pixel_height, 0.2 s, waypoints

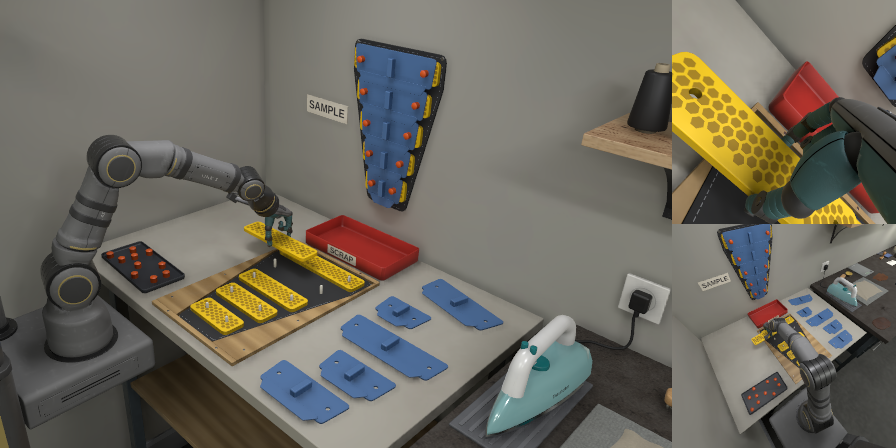R -115 743 1407, 1 100 2, 69 -2 72, 35, tips 13 7 105, 13 70 105, 5 38 53. Base. Camera 809, 2 44 90, 100 -4 0

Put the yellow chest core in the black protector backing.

R291252065499501500485t501515499i501486498m500500500 B500500500
